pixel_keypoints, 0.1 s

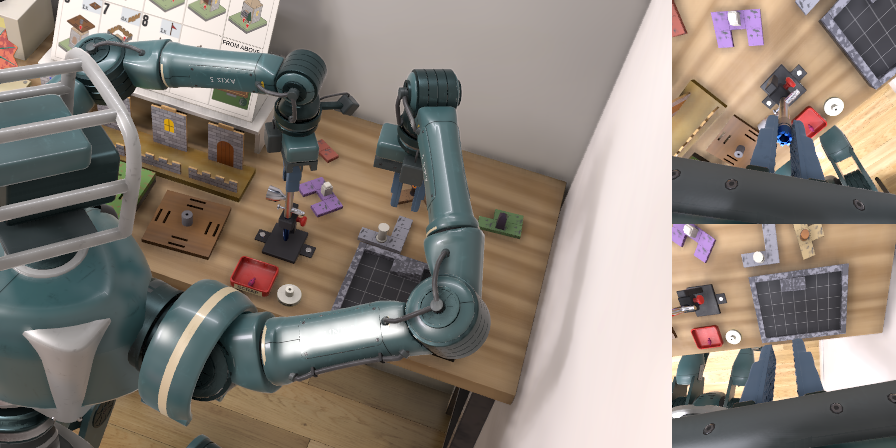R 103 -36 1361, -10 64 76, 97 24 -7, 20. L -71 -71 1464, -10 65 75, 22 75 -62, 14. Base. Camera 1234, 10 -64 -76

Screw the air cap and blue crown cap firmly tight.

R583376500 L460349500457441501453422499 B500500500
